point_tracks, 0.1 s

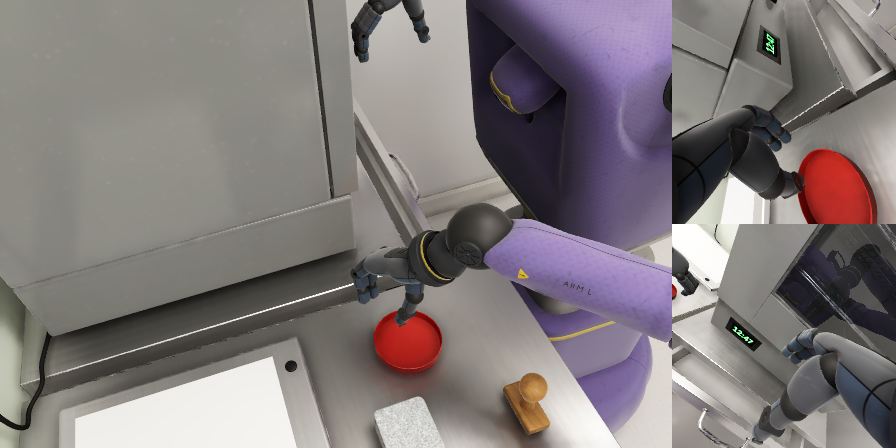R 87 -277 869, 8 67 74, -95 27 -15, 83, tips 17 -11 104, 26 92 107, 7 92 107. L 65 107 761, -17 83 54, 71 48 -51, 41, tips 16 -12 105, 26 -69 106, 7 -69 106. Camera 1551, -8 -67 -73
0: (391.6, -38.0, 0.781)
1: (423.2, 33.9, 0.877)
2: (360.3, 49.1, 0.862)
3: (0.017, -0.011, 0.104)
4: (0.026, 0.092, 0.107)
5: (0.007, 0.092, 0.107)
10: (404.8, 229.7, 0.696)
11: (401.8, 316.3, 0.745)
12: (366.9, 291.0, 0.776)
13: (0.016, -0.012, 0.105)
14: (0.026, -0.069, 0.106)
15: (0.007, -0.069, 0.106)

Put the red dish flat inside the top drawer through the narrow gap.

0: (391.7, -38.0, 0.781)
1: (423.3, 33.9, 0.877)
2: (360.3, 49.0, 0.862)
10: (404.7, 230.4, 0.700)
11: (401.6, 316.2, 0.749)
12: (367.3, 291.4, 0.781)
13: (0.016, -0.014, 0.105)
14: (0.026, -0.067, 0.107)
15: (0.007, -0.067, 0.107)
